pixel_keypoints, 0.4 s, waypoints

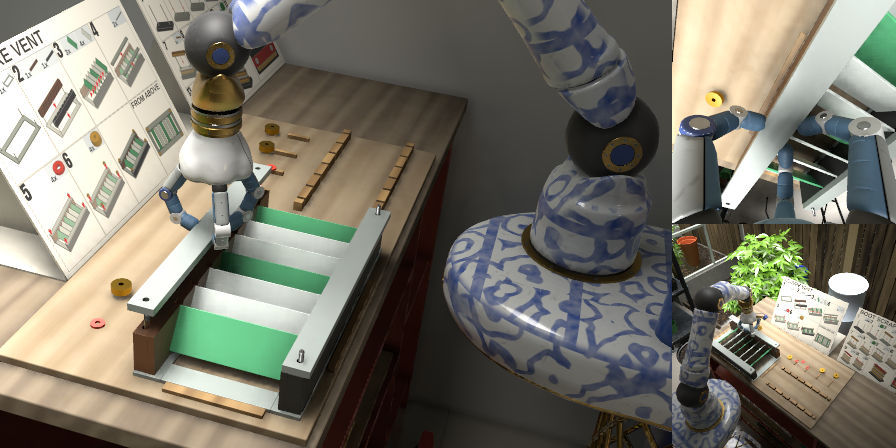R -153 13 1140, -8 85 52, 95 22 -21, 35, tips 0 -30 133, 19 14 132, -19 14 132. Camera 707, 9 -85 -51

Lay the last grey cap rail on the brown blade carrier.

R379396504364517502393527505t500512493i500490497m501490497
